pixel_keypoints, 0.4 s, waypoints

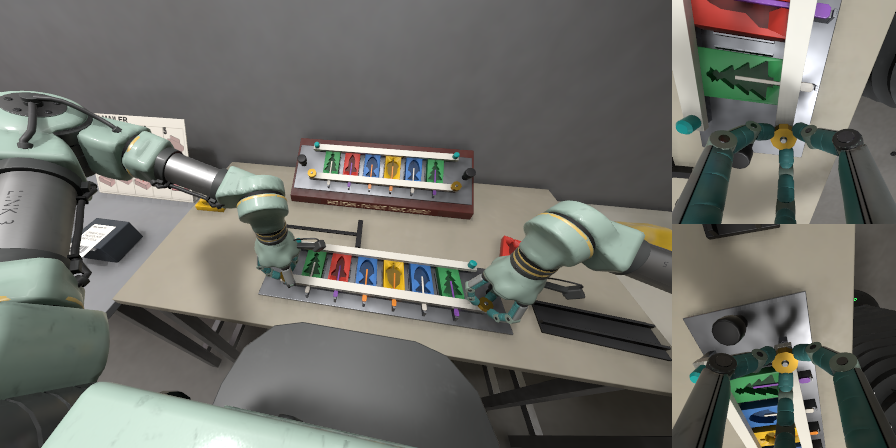R 335 175 499, 0 68 73, -78 46 -43, 23, tips 0 -19 146, 19 8 146, -15 12 146. L -123 123 549, 0 68 73, 48 64 -60, 23, tips 0 19 145, 16 -11 145, -18 -7 145. Base. Camera 539, 0 -68 -73

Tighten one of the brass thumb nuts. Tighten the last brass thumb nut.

R681574496656620470641612524t500510495i483497493m509488494 L439527497445579506453566488t500490495i488515491m518501493 B500500500
